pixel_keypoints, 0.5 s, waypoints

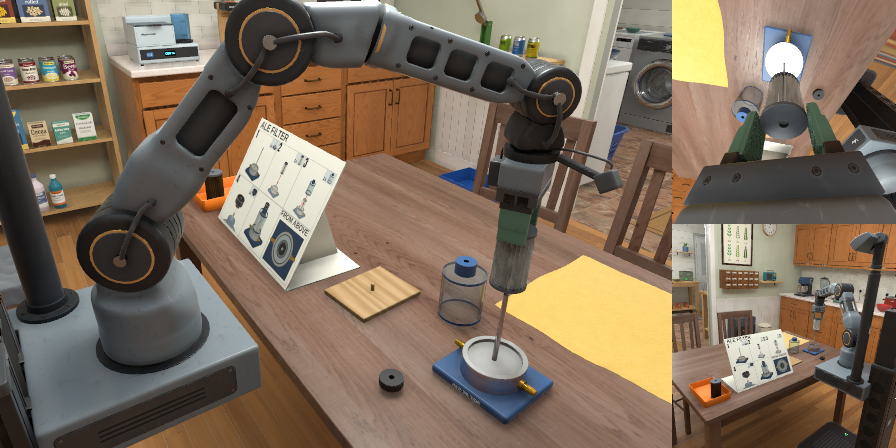R 258 2 709, 0 89 45, -53 38 -76, 53. Base. Camera 1358, 0 -90 -45

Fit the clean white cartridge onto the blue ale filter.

R683473561675568549665596564 B500500500
